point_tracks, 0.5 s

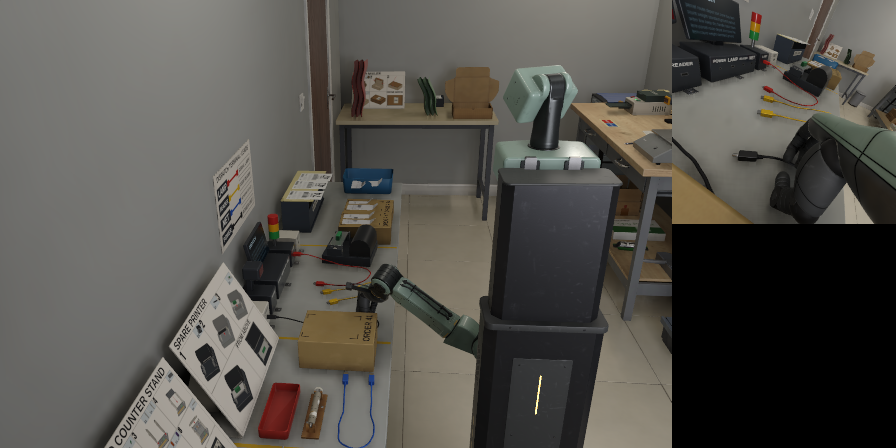R 73 308 1898, -25 89 39, 2 -40 92, 7, tips 22 37 129, 23 75 131, 8 52 90, -14 49 80. Base. Camera 1059, -3 -91 -40
0: (367.6, 287.1, 1.850)
1: (357.6, 320.8, 1.885)
2: (357.5, 316.2, 1.910)
3: (0.022, 0.037, 0.129)
4: (0.023, 0.075, 0.131)
5: (0.008, 0.052, 0.090)
6: (-0.014, 0.049, 0.080)
base: (0.000, 0.000, 0.000)

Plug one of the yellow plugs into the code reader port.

0: (366.5, 264.7, 1.884)
1: (356.2, 299.2, 1.911)
2: (354.7, 293.9, 1.942)
3: (0.022, 0.033, 0.129)
4: (0.023, 0.080, 0.131)
